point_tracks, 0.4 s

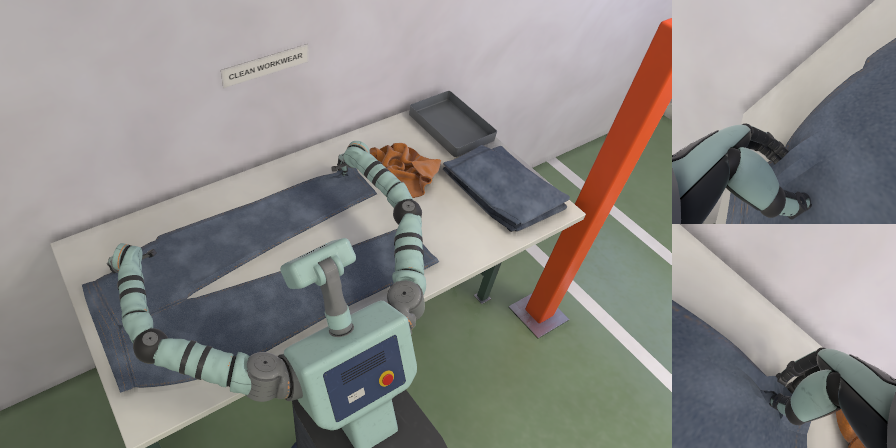R 28 -187 2219, -3 66 75, -24 -73 64, 0, tips 14 37 102, 22 47 105, 3 48 105. L -670 160 1892, -3 66 75, 79 48 -39, 45, tips 13 -11 104, 18 -69 105, 3 -69 105. Base. Camera 1554, 3 -66 -75
0: (344.0, 147.8, 2.130)
1: (343.3, 174.2, 2.213)
2: (342.0, 170.6, 2.226)
3: (0.014, 0.037, 0.102)
4: (0.022, 0.047, 0.105)
5: (0.003, 0.048, 0.105)
10: (113.3, 249.8, 1.802)
11: (129.5, 278.9, 1.879)
12: (116.2, 268.4, 1.905)
13: (0.013, -0.011, 0.104)
14: (0.018, -0.069, 0.105)
15: (0.003, -0.069, 0.105)
base: (0.000, 0.000, 0.000)

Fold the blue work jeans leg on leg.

0: (343.8, 147.8, 2.130)
1: (343.2, 174.2, 2.213)
2: (341.8, 170.5, 2.226)
3: (0.016, 0.058, 0.091)
4: (0.017, 0.032, 0.097)
5: (0.004, 0.041, 0.101)
10: (113.4, 250.3, 1.804)
11: (126.2, 276.9, 1.887)
12: (119.5, 271.6, 1.900)
13: (0.014, -0.031, 0.101)
14: (0.018, -0.055, 0.103)
15: (0.003, -0.061, 0.104)
